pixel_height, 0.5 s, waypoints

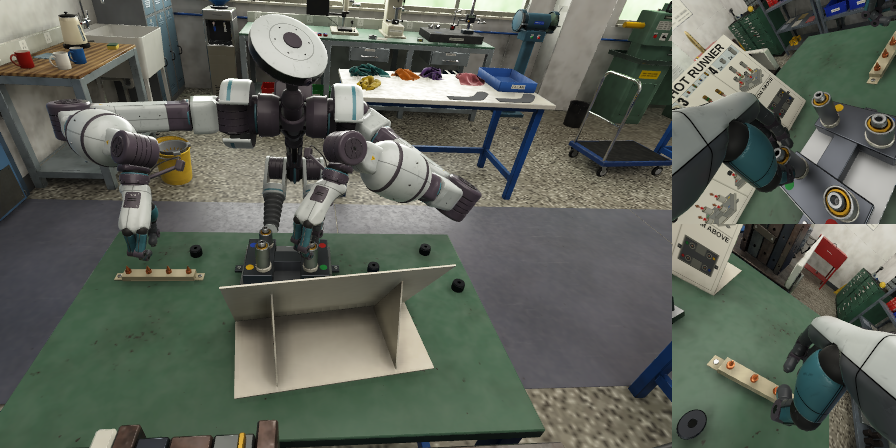R -428 635 722, 0 100 0, 7 0 -100, 12, tips 24 33 133, 26 77 135, 9 54 92. L -27 594 731, 0 100 -1, 44 1 90, 26, tips 20 -35 153, 34 -80 155, 8 -83 155. Base. Camera 717, 4 58 81, 100 -6 0

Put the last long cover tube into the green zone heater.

R122259061500500500496t500505499i500500500m500500500 L309244122500500500485t501481495i499508498m500511496 B500500500
